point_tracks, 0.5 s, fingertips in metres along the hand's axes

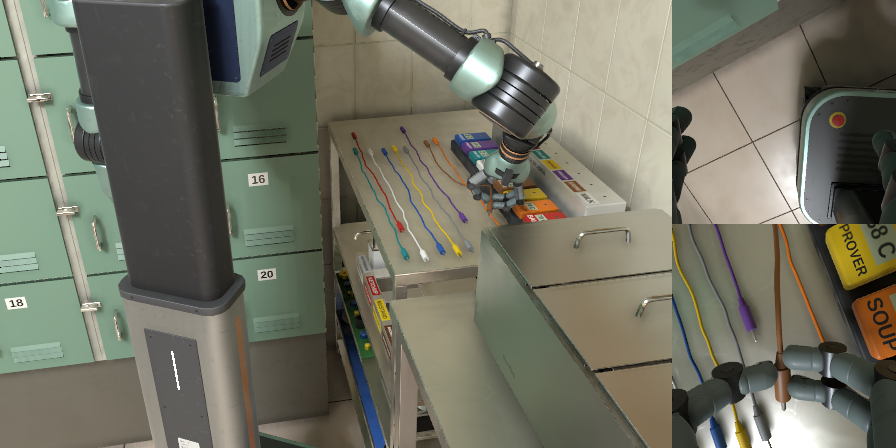R 330 -45 1477, -12 63 76, 97 24 -4, 4, tips 0 -13 130, 12 7 131, -12 10 131. L -396 223 1735, 5 79 62, 94 18 -30, 126, tips 0 75 145, 12 -74 147, -12 -74 147. Base. Camera 1641, -3 -87 -49
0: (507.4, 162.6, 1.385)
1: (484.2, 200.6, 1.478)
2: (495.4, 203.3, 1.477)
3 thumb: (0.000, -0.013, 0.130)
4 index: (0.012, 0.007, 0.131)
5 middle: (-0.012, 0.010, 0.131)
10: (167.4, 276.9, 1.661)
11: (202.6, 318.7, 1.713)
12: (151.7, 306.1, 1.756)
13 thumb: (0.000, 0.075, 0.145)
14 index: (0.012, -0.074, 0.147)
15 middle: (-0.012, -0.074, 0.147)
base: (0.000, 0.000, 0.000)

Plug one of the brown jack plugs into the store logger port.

0: (511.4, 153.3, 1.385)
1: (491.9, 168.4, 1.503)
2: (500.2, 172.7, 1.502)
3 thumb: (0.000, -0.004, 0.124)
4 index: (0.012, 0.000, 0.127)
5 middle: (-0.012, 0.002, 0.126)
10: (167.3, 276.9, 1.661)
11: (202.5, 318.6, 1.713)
12: (151.7, 306.1, 1.757)
